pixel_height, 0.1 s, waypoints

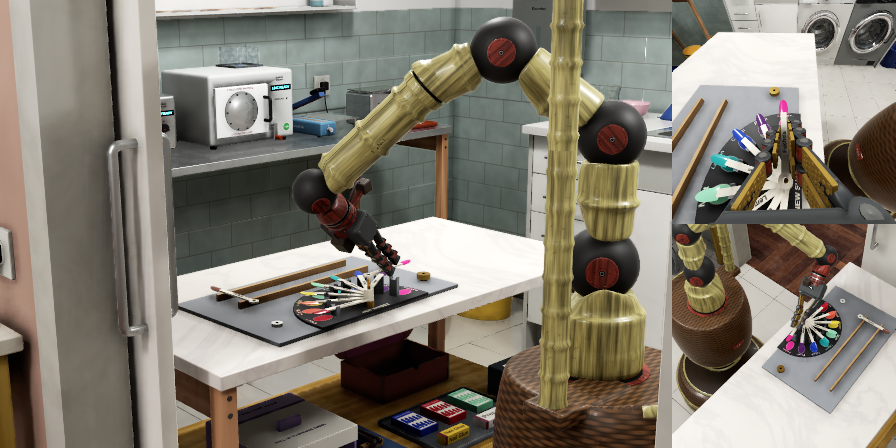R 94 556 1949, 49 65 59, 77 0 -64, 10. Camera 648, 0 24 97, 100 1 0

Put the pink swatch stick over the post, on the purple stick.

R385261091501500499497
